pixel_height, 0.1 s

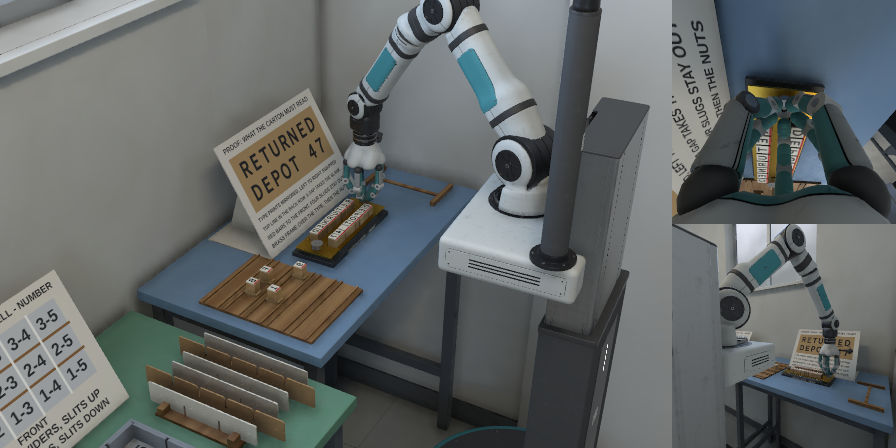R 64 1158 2084, 1 100 0, 23 0 -97, 17, tips 0 -16 146, 15 -5 146, 10 13 147, -9 13 146, -15 -5 146. Base. Camera 1220, 0 51 86, 100 1 0

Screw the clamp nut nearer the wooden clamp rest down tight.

R364194057500507500501t500500500i500499500m500501499r500501500l500500500 B500500500
